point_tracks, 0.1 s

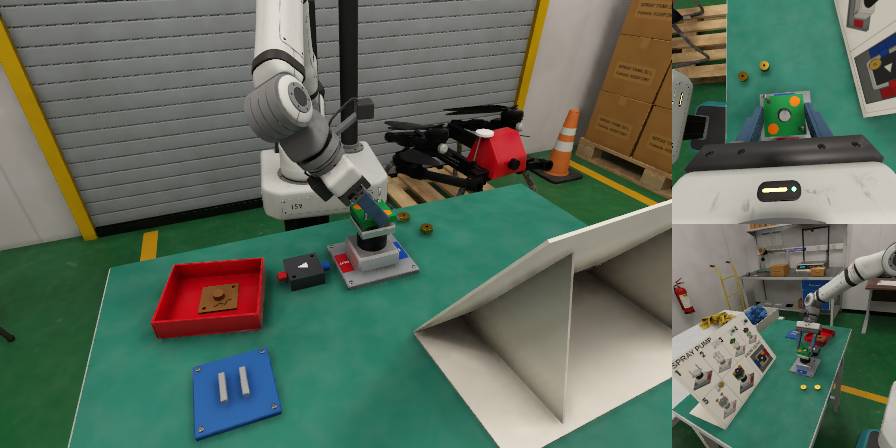R 59 -27 639, 60 54 59, 32 51 -80, 57. Camera 445, -3 -83 -55
0: (326.4, 159.3, 0.568)
1: (362.4, 195.4, 0.670)
2: (380.9, 218.1, 0.609)

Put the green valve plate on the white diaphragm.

0: (326.7, 162.5, 0.571)
1: (363.4, 199.3, 0.669)
2: (379.7, 219.5, 0.615)
